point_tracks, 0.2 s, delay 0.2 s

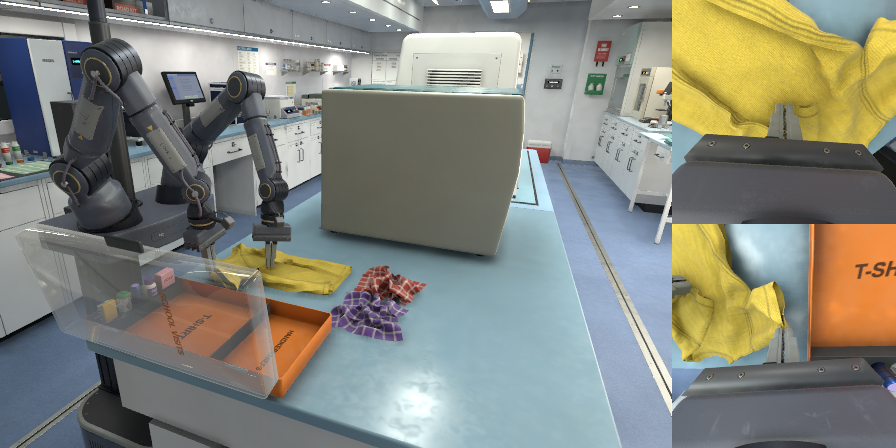R -337 111 1128, 2 90 43, -38 41 -83, 2. L -200 119 1277, -8 98 19, -96 -2 -29, 2. Base. Camera 579, 2 -94 -34
0: (202.5, 224.2, 1.076)
1: (212.2, 262.4, 1.137)
2: (207.1, 266.4, 1.119)
10: (271.0, 223.4, 1.255)
11: (265.5, 262.1, 1.274)
12: (272.7, 262.0, 1.281)
base: (0.000, 0.000, 0.000)

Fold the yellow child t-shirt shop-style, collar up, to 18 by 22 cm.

0: (202.5, 224.2, 1.076)
1: (212.3, 262.3, 1.138)
2: (207.1, 266.4, 1.119)
10: (267.4, 224.0, 1.250)
11: (262.2, 262.7, 1.270)
12: (268.9, 262.7, 1.276)
